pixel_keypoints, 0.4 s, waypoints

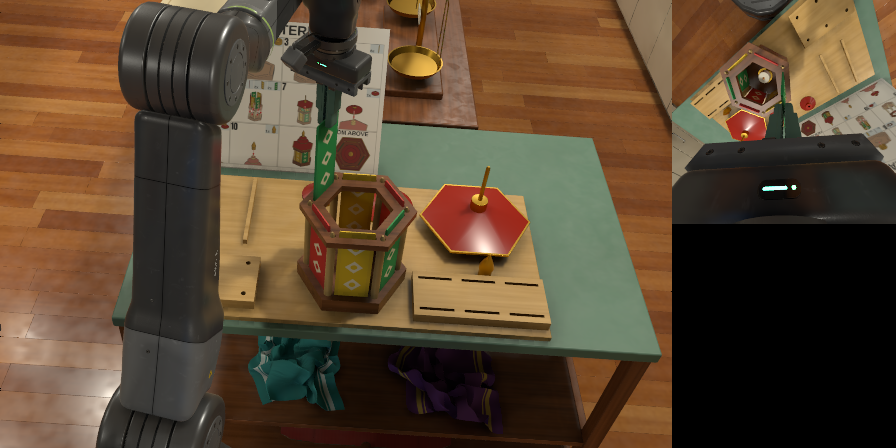R -13 -165 1151, -6 71 70, -84 -41 34, 3. Base. Camera 1039, 6 -70 -71

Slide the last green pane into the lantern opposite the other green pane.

R492304549493399546483393545 B500500500
